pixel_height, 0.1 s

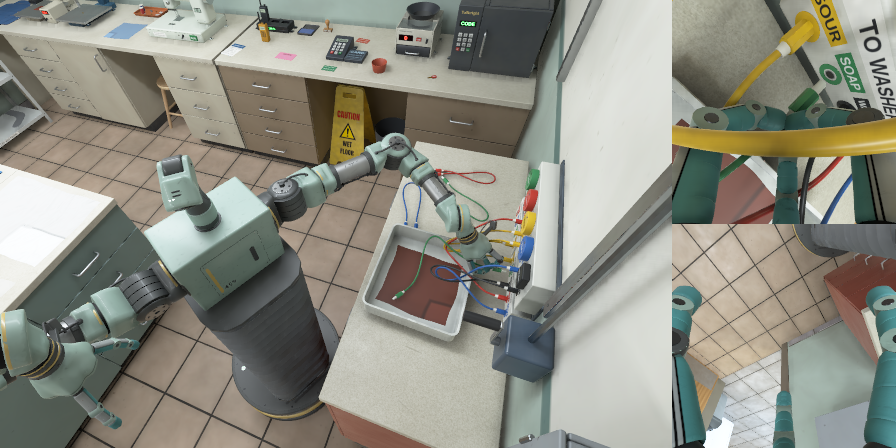R -505 691 169, 0 100 0, 99 0 11, 142, tips 0 -82 147, 71 41 147, -71 41 147. L 409 1028 580, 52 81 -25, 74 -58 -35, 1, tips 0 9 131, 8 -1 134, -8 0 135. Base. Camera 1132, -6 79 61, 100 8 0

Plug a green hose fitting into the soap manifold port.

R102383441 L489267103502507504499t500494496i485505489m515504489 B500500500
